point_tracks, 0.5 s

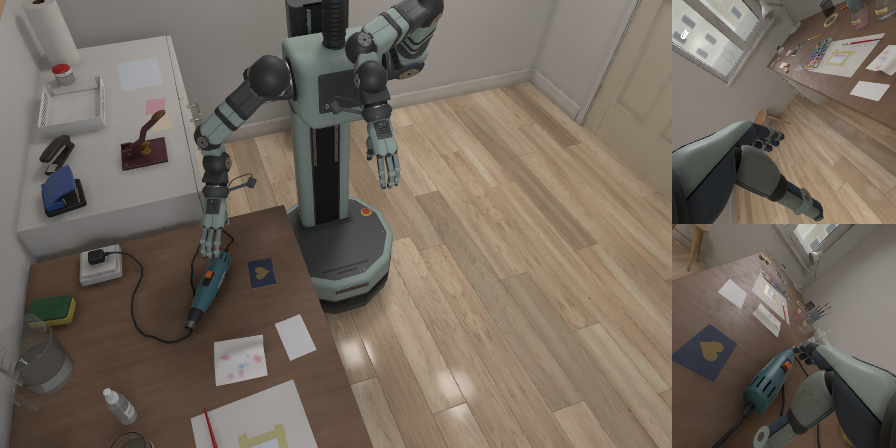R -293 45 1224, -1 78 63, -7 62 -78, 81, tips 12 -31 89, 18 110 90, 3 110 91, -11 111 88. L 94 -122 1082, 0 67 74, -32 -71 63, 81, tips 13 10 103, 18 -89 104, 3 -89 105, -11 -90 102. Camera 1025, 0 -67 -74
0: (214.3, 202.9, 1.149)
1: (226.1, 228.1, 1.263)
2: (216.3, 253.6, 1.185)
3: (0.012, -0.031, 0.089)
4: (0.018, 0.110, 0.090)
5: (0.003, 0.110, 0.091)
6: (-0.011, 0.111, 0.088)
10: (379.9, 126.2, 0.992)
11: (368.4, 155.8, 1.114)
12: (384.9, 183.8, 1.050)
13: (0.013, 0.010, 0.103)
14: (0.018, -0.089, 0.104)
15: (0.003, -0.089, 0.105)
16: (-0.011, -0.090, 0.102)

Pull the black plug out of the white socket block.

0: (188.0, 192.4, 1.115)
1: (201.8, 218.8, 1.230)
2: (190.9, 244.7, 1.152)
3: (0.012, -0.019, 0.099)
4: (0.018, 0.092, 0.102)
5: (0.003, 0.092, 0.103)
6: (-0.011, 0.091, 0.101)
10: (379.9, 126.3, 0.992)
11: (368.3, 155.9, 1.114)
12: (384.9, 183.9, 1.050)
